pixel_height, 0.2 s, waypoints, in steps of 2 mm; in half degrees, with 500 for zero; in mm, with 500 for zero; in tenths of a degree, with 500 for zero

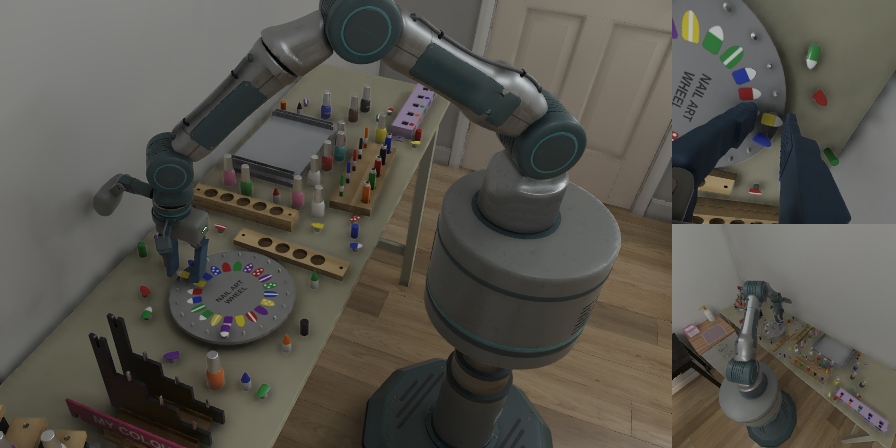R -262 818 822, -9 100 3, -95 -9 30, 34. Base. Camera 1672, 3 64 76, 100 -5 0

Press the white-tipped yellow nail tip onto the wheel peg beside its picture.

R175262432500501500500
